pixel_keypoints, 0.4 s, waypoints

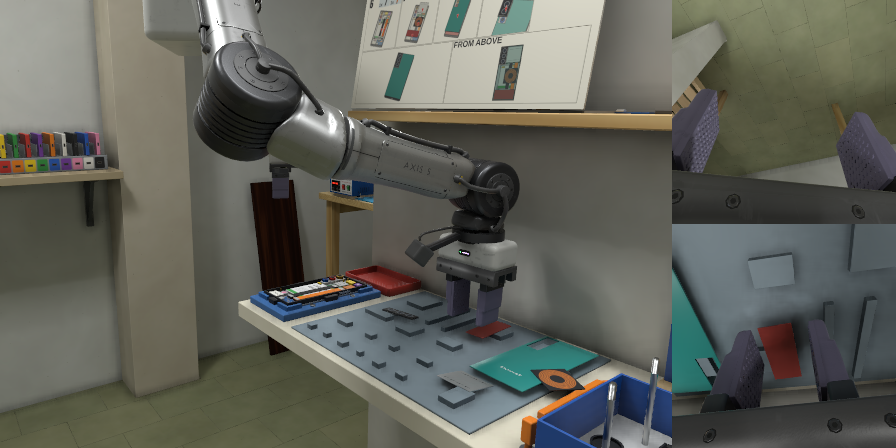R 191 120 760, -2 98 21, -64 -17 75, 38. L -140 -85 1368, -1 98 21, -11 -21 97, 94. Base. Camera 314, 1 -98 -21

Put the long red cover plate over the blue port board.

R647505495658640495624623495 L443376500 B500500500
